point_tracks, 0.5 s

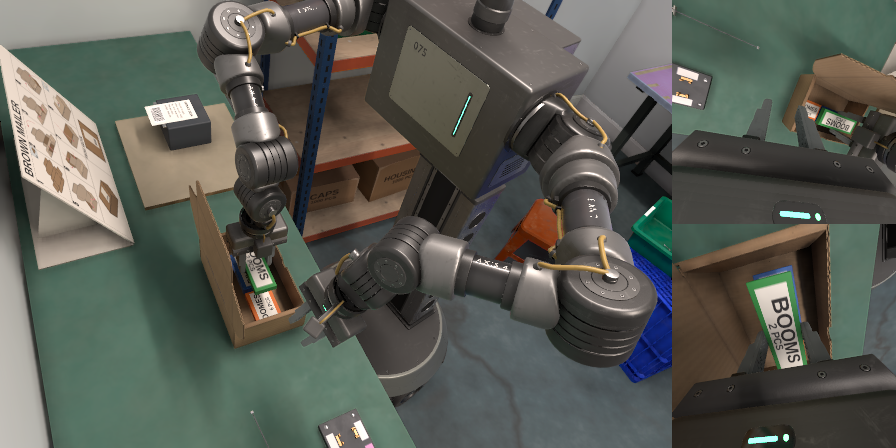R -168 79 1071, -16 63 76, 89 -24 39, 46. L -57 179 883, -54 50 68, -50 -84 22, 34. Camera 973, 16 -63 -76
0: (256.5, 225.2, 0.979)
1: (238.5, 265.6, 1.058)
2: (268.7, 257.0, 1.084)
10: (340.0, 299.6, 0.801)
11: (294.3, 313.9, 0.888)
12: (309.6, 341.5, 0.877)

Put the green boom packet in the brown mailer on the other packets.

0: (254.9, 239.7, 1.016)
1: (238.3, 277.7, 1.095)
2: (266.4, 269.5, 1.119)
10: (339.3, 299.3, 0.802)
11: (293.7, 313.7, 0.889)
12: (309.0, 341.3, 0.877)
